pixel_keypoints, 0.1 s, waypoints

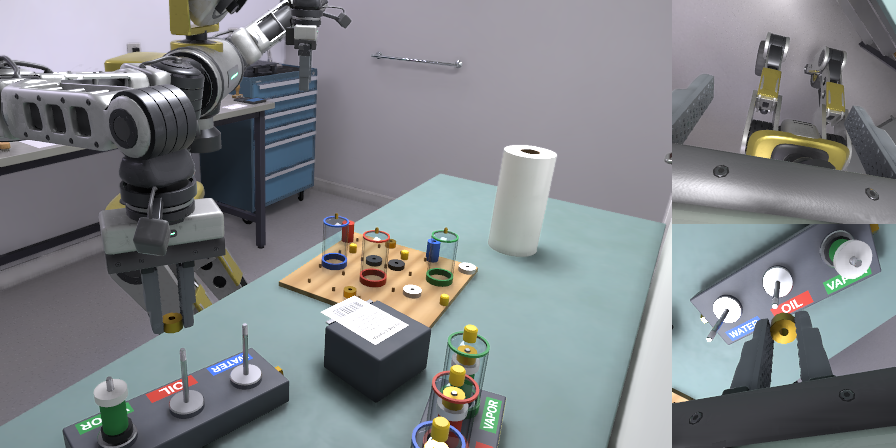R -174 98 574, -4 92 40, -90 14 -41, 20. L -70 -326 1231, -5 92 39, 0 39 -92, 110. Base. Camera 476, 5 -92 -39

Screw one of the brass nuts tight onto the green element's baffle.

R301491465329646463297656470 L470202500 B500500500
